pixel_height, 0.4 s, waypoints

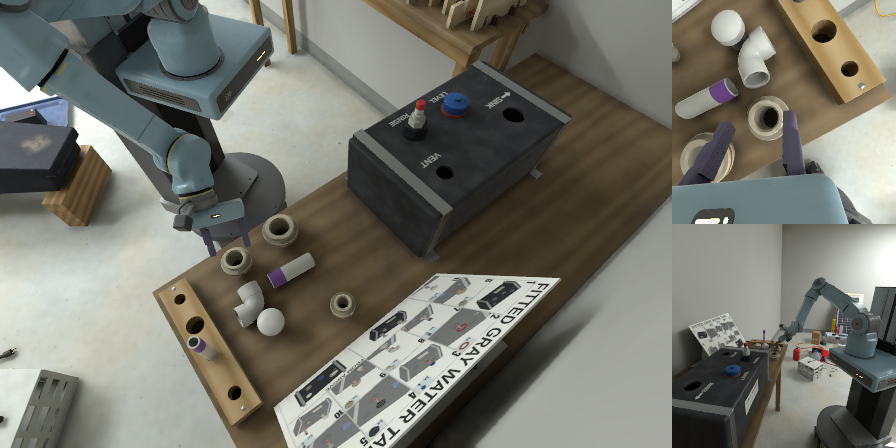R -249 648 329, 21 73 -65, -95 0 -30, 59. Camera 729, 0 86 51, 100 1 0

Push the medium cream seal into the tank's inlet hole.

R221258049500500500500
